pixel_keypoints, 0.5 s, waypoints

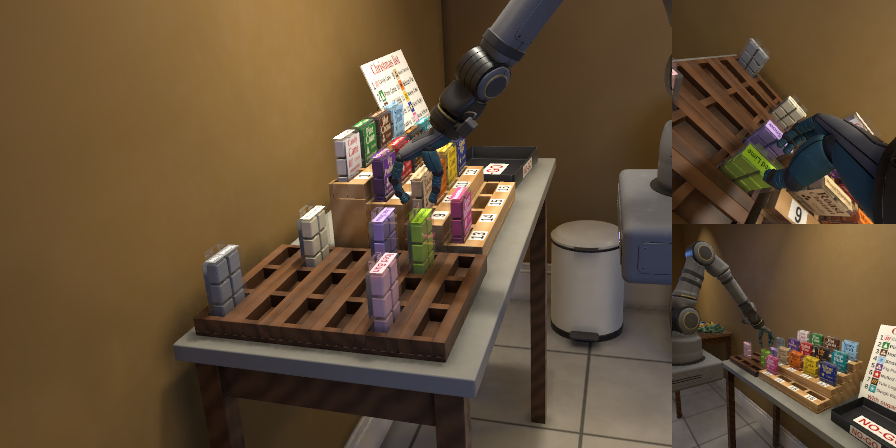R 132 -45 1123, 10 94 33, -93 -4 38, 33, tips 12 17 104, 18 62 105, 4 62 105. Base. Camera 1259, -10 -94 -32

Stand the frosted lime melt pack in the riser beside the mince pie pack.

R578390514600498512565496513t500500500i500500500m500500500 B500500500
